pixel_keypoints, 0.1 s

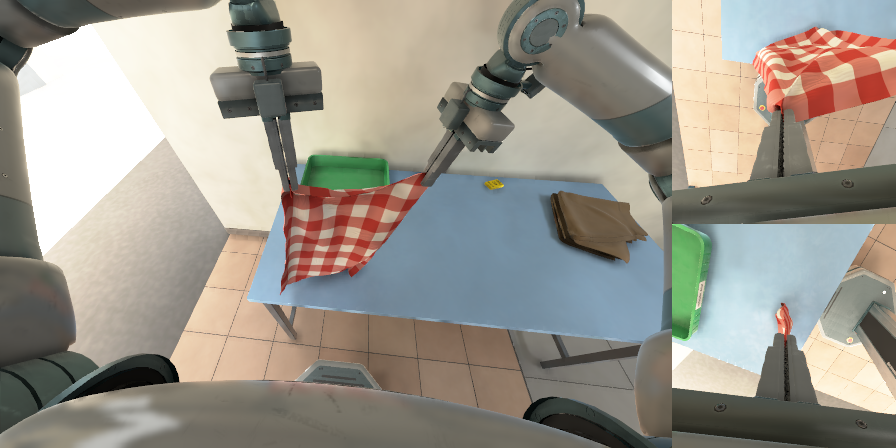R 197 -97 483, -19 57 80, 15 82 -55, 2. L -81 -74 390, 3 71 70, 98 -15 11, 2. Base. Head 5 52. Camera 779, 0 -61 -79

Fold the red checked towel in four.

R630328435593408454600422444 L436320477456432481447435482 B500500500
